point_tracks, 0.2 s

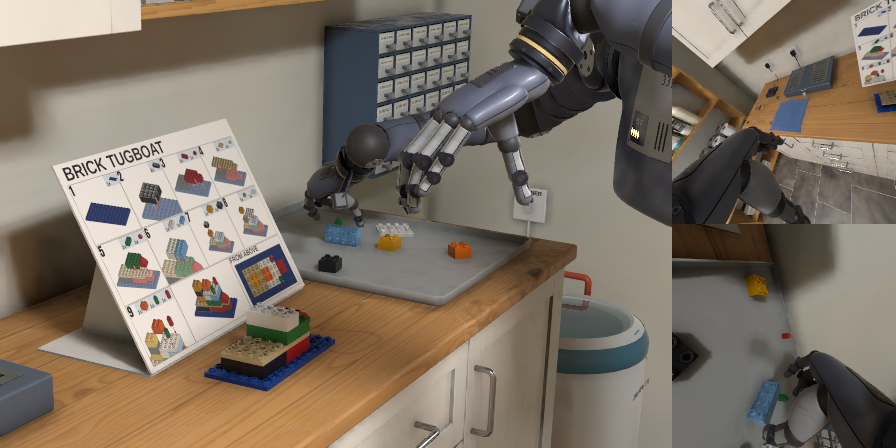R 2 -11 2028, 26 62 74, -90 -13 42, 48, tips 15 4 124, 15 90 125, 6 43 74, -10 40 66, -21 39 60. L 127 -28 1089, -2 96 27, 98 -3 20, 96, tips 15 12 123, 21 -106 124, 4 -106 125, -13 -107 122, -28 -104 102. Camera 589, 2 -96 -27
0: (318.4, 173.9, 1.939)
1: (353.1, 219.5, 2.014)
2: (319.3, 214.6, 2.042)
3: (0.015, 0.004, 0.124)
4: (0.015, 0.090, 0.125)
5: (0.006, 0.043, 0.074)
6: (-0.010, 0.040, 0.066)
7: (-0.021, 0.039, 0.060)
10: (472.3, 70.5, 1.057)
11: (522.1, 192.3, 1.100)
12: (407.9, 195.5, 1.077)
13: (0.015, 0.012, 0.123)
14: (0.021, -0.106, 0.124)
15: (0.004, -0.106, 0.125)
16: (-0.013, -0.107, 0.122)
17: (-0.028, -0.104, 0.102)

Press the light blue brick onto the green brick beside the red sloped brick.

0: (317.0, 177.5, 1.936)
1: (352.6, 221.1, 2.013)
2: (318.8, 216.2, 2.041)
3: (0.015, 0.003, 0.124)
10: (472.5, 70.4, 1.057)
11: (522.3, 192.2, 1.100)
12: (408.1, 195.5, 1.077)
